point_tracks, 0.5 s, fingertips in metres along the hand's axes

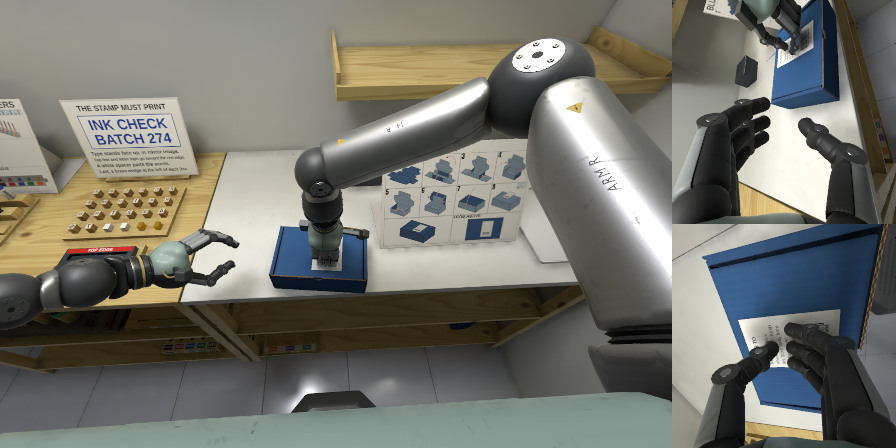R -20 59 696, 2 43 90, -12 90 -43, 7, tips 0 -15 145, 23 10 145, 0 10 145, -23 10 145. L -243 67 597, 67 -12 73, -3 98 19, 32, tips 0 26 145, 23 -24 146, 0 -24 146, -23 -25 146. Base. Head -3 52. Camera 678, 0 -62 -78
0: (324.7, 226.2, 0.587)
1: (327.9, 240.7, 0.701)
2: (326.5, 250.5, 0.690)
3 thumb: (0.000, -0.015, 0.145)
4 index: (0.023, 0.010, 0.145)
5 middle: (0.000, 0.010, 0.145)
6 ring: (-0.023, 0.010, 0.145)
10: (164.8, 265.5, 0.509)
11: (226.5, 264.0, 0.602)
12: (225.5, 241.7, 0.592)
13 thumb: (0.000, 0.026, 0.145)
14 index: (0.023, -0.024, 0.146)
15 middle: (0.000, -0.024, 0.146)
16 ring: (-0.023, -0.025, 0.146)
base: (0.000, 0.000, 0.000)
head: (-0.054, 0.900)

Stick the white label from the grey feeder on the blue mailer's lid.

0: (324.1, 245.2, 0.565)
1: (326.9, 254.0, 0.682)
2: (325.8, 268.9, 0.666)
3 thumb: (0.000, -0.015, 0.144)
4 index: (0.023, 0.023, 0.150)
5 middle: (0.000, 0.021, 0.149)
6 ring: (-0.023, 0.024, 0.150)
10: (165.2, 264.7, 0.510)
11: (226.7, 263.5, 0.603)
12: (225.8, 241.1, 0.593)
14 index: (0.023, -0.025, 0.146)
15 middle: (0.000, -0.024, 0.147)
16 ring: (-0.023, -0.024, 0.146)
head: (-0.056, 0.901)
